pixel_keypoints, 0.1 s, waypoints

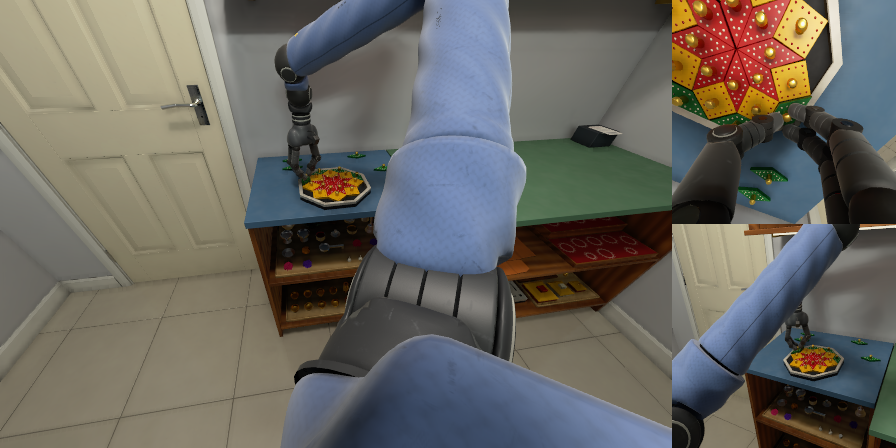R -113 -194 921, 0 77 63, -80 38 -46, 1, tips 0 -12 177, 15 15 179, -15 9 177. Base. Head -64 39. Camera 1270, 0 -77 -63

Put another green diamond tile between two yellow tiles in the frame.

R466377508470424504468425510t500504498i500496499m500500500 B500500500 E505500
